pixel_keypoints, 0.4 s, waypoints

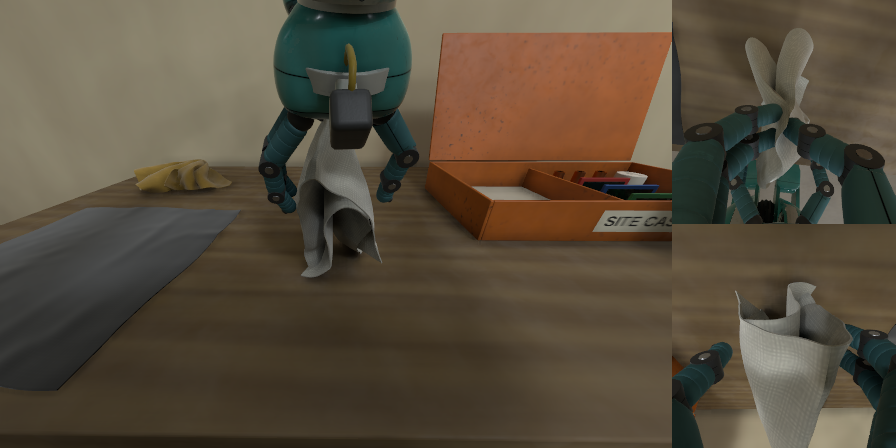R 1 -34 242, -3 60 80, -100 4 -7, 86, tips 0 -52 146, 12 51 147, -12 51 147. L -11 -149 293, 2 91 42, 100 -5 8, 0, tips 0 7 142, 12 -9 145, -12 -9 145. Base. Head 0 28. Camera 215, 0 -88 -47

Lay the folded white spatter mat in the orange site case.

R507285542550458537450463538t500500500i500500500 L488143499t500482490i500516492m500516492 B500500500
